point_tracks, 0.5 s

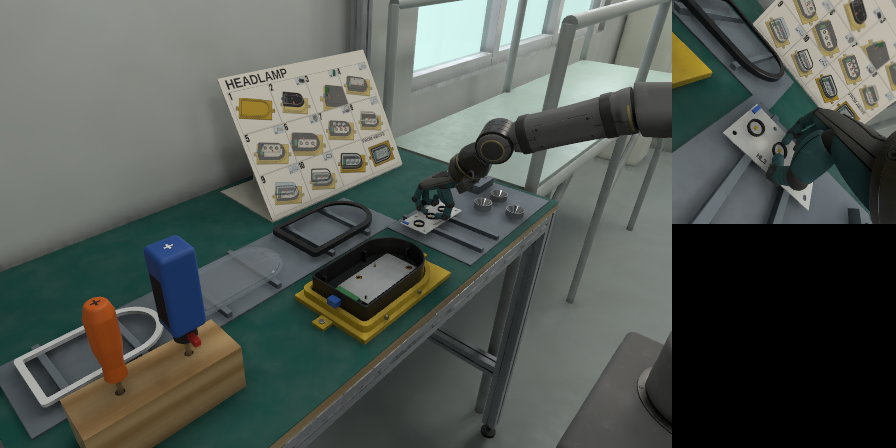R 194 -15 1000, 0 86 51, -72 -35 59, 9, tips 14 24 90, 15 53 92, 5 37 55. Base. Camera 507, 1 -86 -51
0: (436.3, 161.5, 0.940)
1: (436.0, 218.4, 0.992)
2: (424.1, 213.5, 1.009)
3: (0.014, 0.024, 0.090)
4: (0.015, 0.053, 0.092)
5: (0.005, 0.037, 0.055)
base: (0.000, 0.000, 0.000)

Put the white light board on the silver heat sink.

0: (433.6, 143.4, 0.895)
1: (432.7, 203.6, 0.948)
2: (421.6, 199.3, 0.963)
3: (0.014, 0.025, 0.090)
4: (0.015, 0.050, 0.091)
5: (0.005, 0.037, 0.056)
